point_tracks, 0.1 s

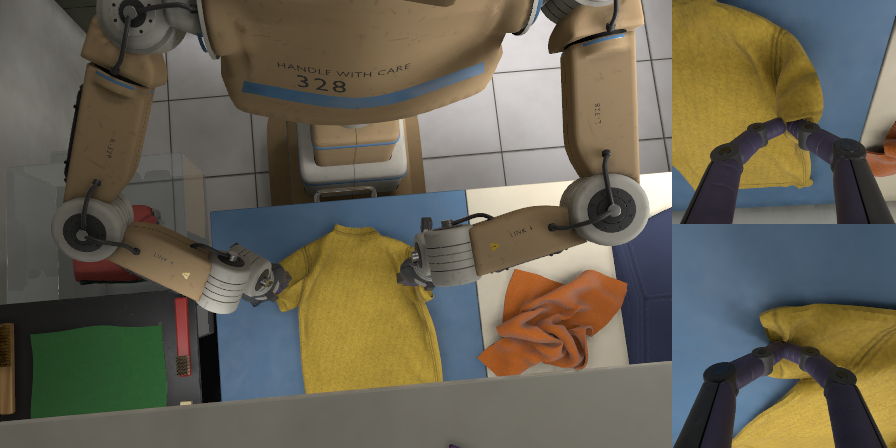R -123 137 1128, 11 26 96, 80 -59 7, 0, tips 0 -6 145, 0 4 145. L 157 110 1057, 0 29 96, 100 -4 1, 0, tips 0 10 147, 0 -5 146. Base. Camera 1972, 0 -12 -99
0: (260.6, 280.8, 1.012)
1: (270.5, 293.2, 1.127)
2: (278.5, 287.2, 1.128)
3: (0.000, -0.006, 0.145)
4: (0.000, 0.004, 0.145)
10: (427.2, 266.8, 0.942)
11: (422.7, 280.3, 1.057)
12: (412.2, 280.7, 1.057)
13: (0.000, 0.010, 0.147)
14: (0.000, -0.005, 0.146)
base: (0.000, 0.000, 0.000)

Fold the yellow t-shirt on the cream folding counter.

0: (260.6, 280.7, 1.014)
1: (270.4, 293.0, 1.128)
2: (278.4, 287.0, 1.130)
3: (0.000, 0.023, 0.125)
4: (0.000, -0.036, 0.113)
10: (416.1, 267.7, 0.940)
11: (413.6, 280.8, 1.055)
12: (403.2, 282.0, 1.055)
13: (0.000, -0.008, 0.139)
14: (0.000, 0.016, 0.134)
